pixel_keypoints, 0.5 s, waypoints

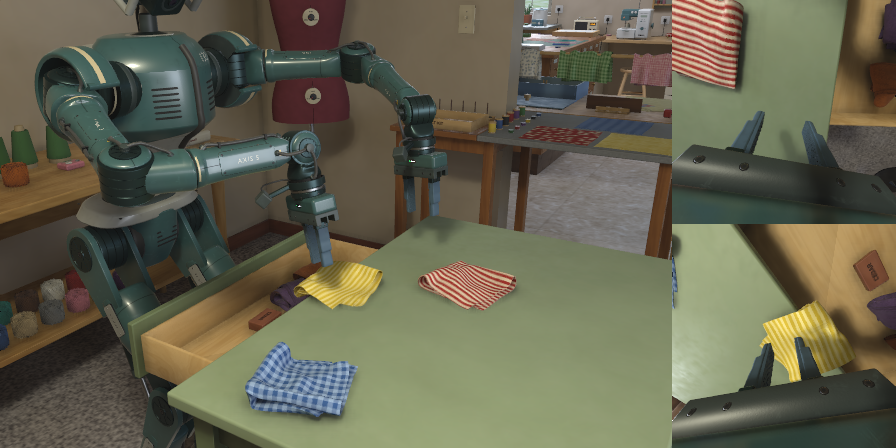R -28 63 1200, 18 96 22, -50 -11 86, 30. L 186 -34 1385, 8 96 27, -67 -15 73, 54. Base. Camera 1362, -2 -94 -35

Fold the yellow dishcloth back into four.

R492468440497570460490551462 L582393500572472500598478500 B500500500
